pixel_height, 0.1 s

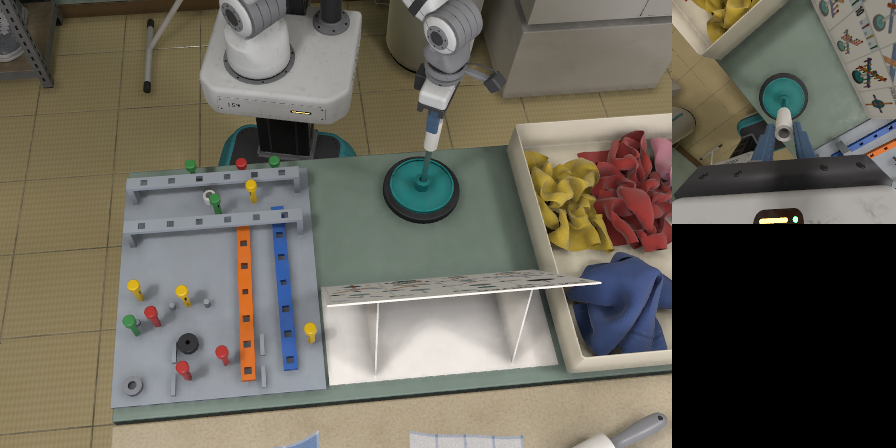R 189 971 781, 2 100 -1, -41 0 -91, 25. Camera 1208, 1 87 50, 100 -1 0

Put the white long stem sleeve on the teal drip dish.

R432131201500500500476
